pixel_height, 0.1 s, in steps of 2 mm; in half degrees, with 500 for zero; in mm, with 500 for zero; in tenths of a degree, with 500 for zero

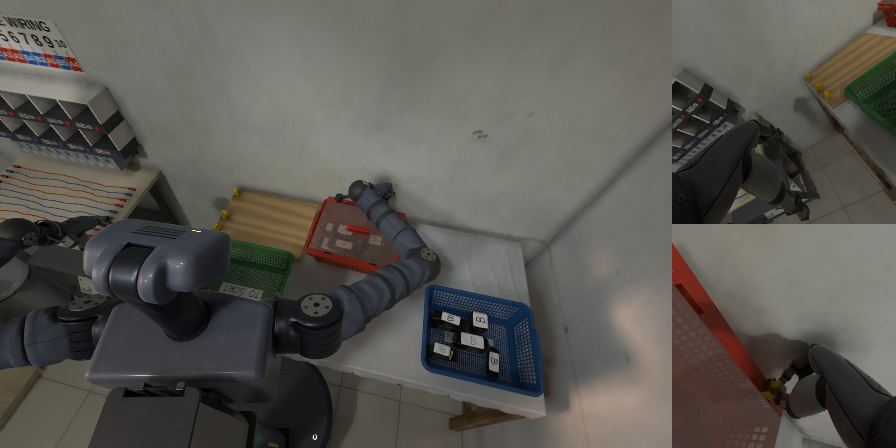R 205 905 762, 53 84 -10, 24 -4 97, 1, tips 15 36 124, 17 58 125, 7 45 63, -10 43 56, -22 42 51. L -667 788 503, 0 100 0, -19 0 -98, 96, tips 15 12 123, 21 -106 124, 4 -106 125, -13 -107 122, -28 -104 102. Base. Camera 1780, 1 80 60, 100 -2 0

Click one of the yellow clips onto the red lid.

R385204438500500500499t503514495i501485494m500500500r500501500l501499500 L102243496 B500500500
